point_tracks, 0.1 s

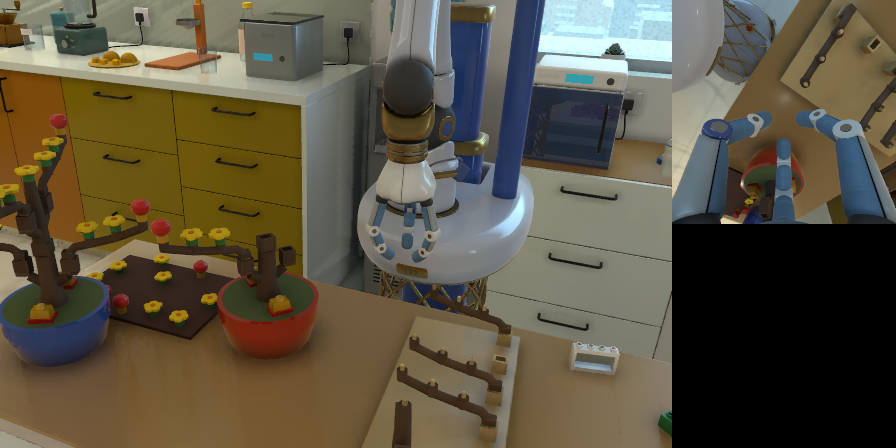R 107 38 960, 3 91 42, -25 41 -87, 33, tips 0 -24 146, 21 12 146, -21 12 146. Base. Camera 585, 1 -91 -42
0: (405.5, 175.1, 0.909)
1: (406.2, 239.8, 0.983)
2: (401.0, 255.0, 0.937)
3: (0.000, -0.024, 0.146)
4: (0.021, 0.012, 0.146)
5: (-0.021, 0.012, 0.146)
base: (0.000, 0.000, 0.000)

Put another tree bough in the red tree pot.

0: (439.4, 187.1, 0.895)
1: (438.8, 251.0, 0.970)
2: (433.2, 267.3, 0.925)
4: (0.021, 0.013, 0.146)
